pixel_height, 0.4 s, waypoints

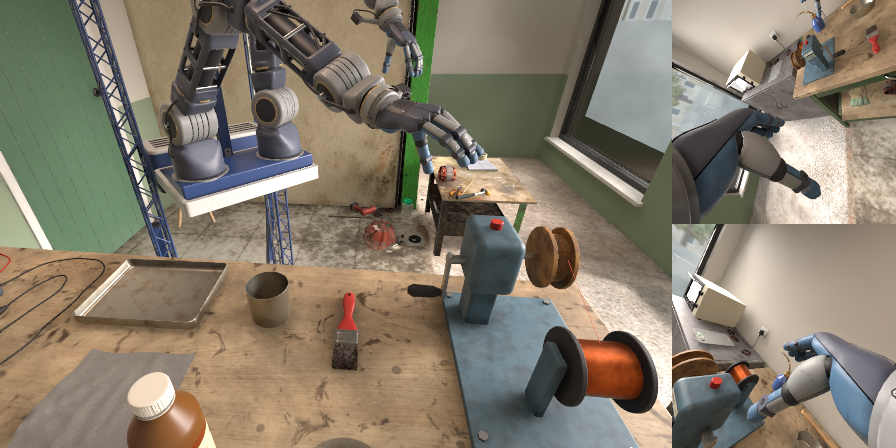R 159 173 468, 55 79 -28, 35 -52 -78, 81, tips 13 -10 103, 18 89 104, 3 90 105, -11 90 102. L 165 114 991, 0 100 0, -62 0 79, 81, tips 13 10 103, 18 -89 104, 3 -89 105, -11 -90 102. Camera 484, -1 51 86, 100 1 0

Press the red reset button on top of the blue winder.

R468165307498501495500t500500500 L398070370
